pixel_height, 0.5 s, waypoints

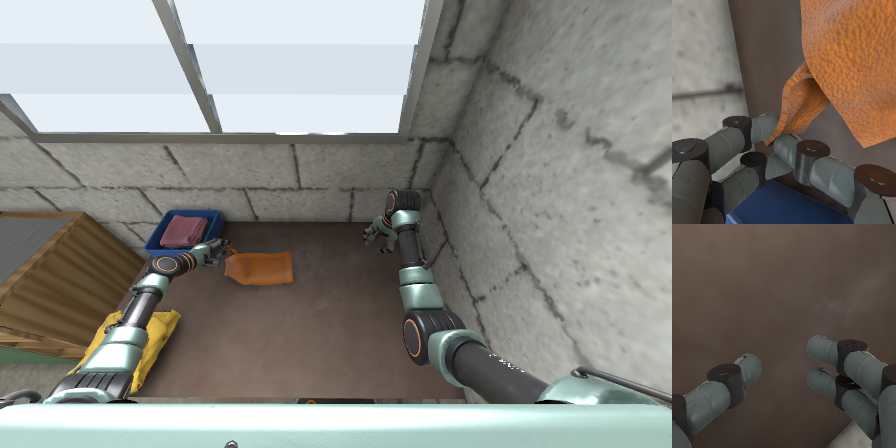R 138 651 447, -17 98 10, -69 -19 70, 29, tips 0 -24 146, 12 23 147, -12 23 147. L -415 705 472, 29 60 75, -22 80 -56, 0, tips 0 3 141, 12 -10 146, -12 1 142. Base. Head 0 50. Camera 768, 0 77 64, 100 0 0

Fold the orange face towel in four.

R374244118500500500501t500500500i500500500m500501500 L224247064505502498500t500479486i500525487m500512493 B500500500 E500500
